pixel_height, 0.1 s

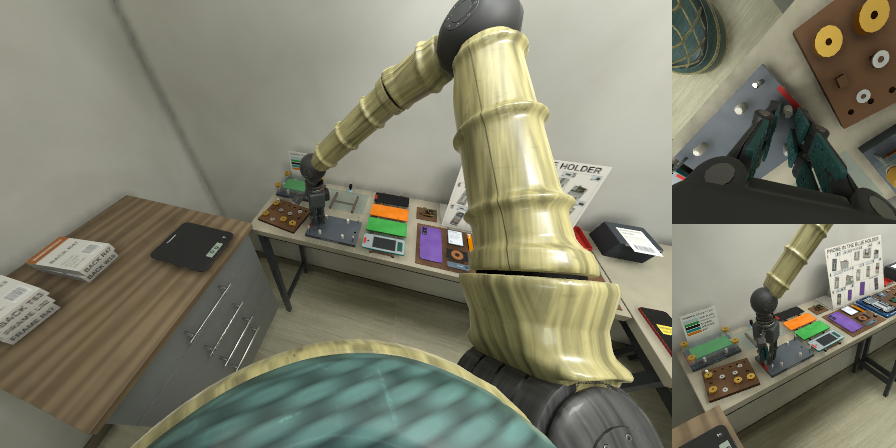R -74 621 631, 0 100 1, -25 -1 97, 20. Base. Head -19 46. Camera 665, 0 72 69, 100 0 0

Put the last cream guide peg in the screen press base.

R314211071500497500500 B500500500 E501500
